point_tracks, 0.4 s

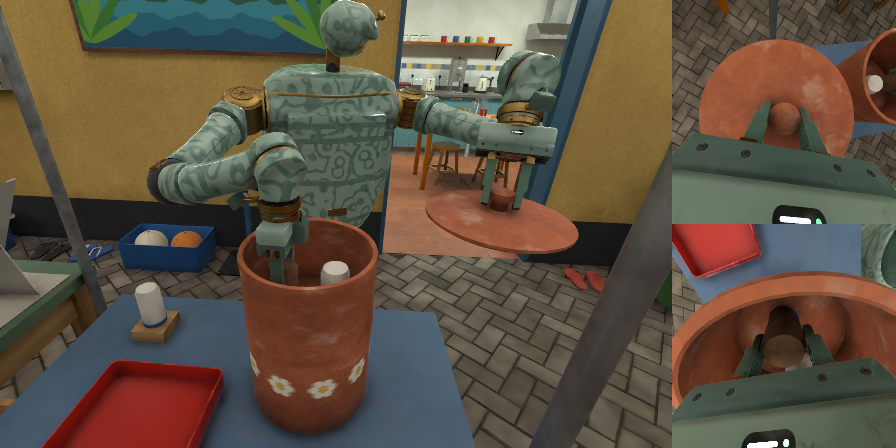R -95 94 606, -3 90 45, 15 -44 89, 51. L 273 -40 556, -23 97 -2, -91 -20 36, 37. Base. Camera 628, 2 -90 -44
0: (279.2, 214.7, 0.553)
1: (276.5, 286.9, 0.575)
2: (287.7, 264.2, 0.638)
10: (515.6, 128.5, 0.558)
11: (481.6, 195.6, 0.566)
12: (519.2, 201.8, 0.545)
base: (0.000, 0.000, 0.000)

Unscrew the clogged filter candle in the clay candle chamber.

0: (278.9, 214.4, 0.553)
1: (274.8, 289.4, 0.568)
2: (288.6, 261.6, 0.645)
10: (515.5, 127.0, 0.558)
11: (484.7, 194.7, 0.564)
12: (515.8, 199.8, 0.547)
